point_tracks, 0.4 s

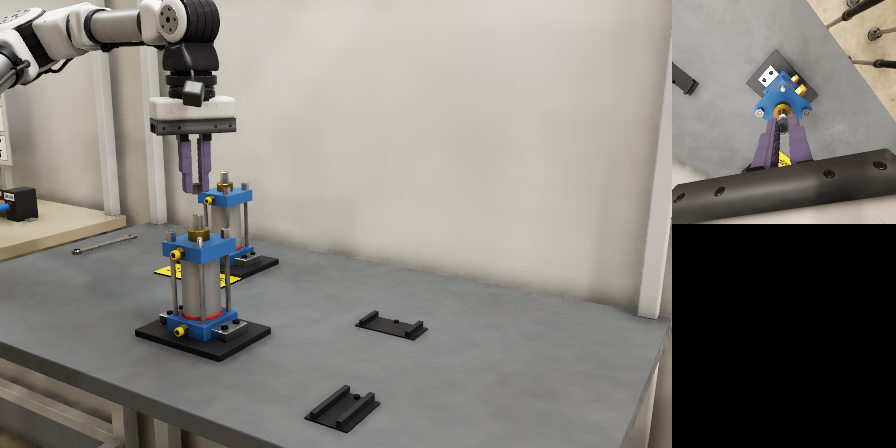R -200 -58 984, -1 97 26, -90 10 -43, 12. Base. Camera 430, 0 -97 -25
0: (191.2, 97.1, 0.953)
1: (205.8, 181.5, 0.991)
2: (183.5, 183.2, 0.977)
base: (0.000, 0.000, 0.000)

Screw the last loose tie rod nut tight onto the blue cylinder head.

0: (193.6, 132.9, 0.943)
1: (204.6, 217.2, 0.977)
2: (190.5, 218.8, 0.968)
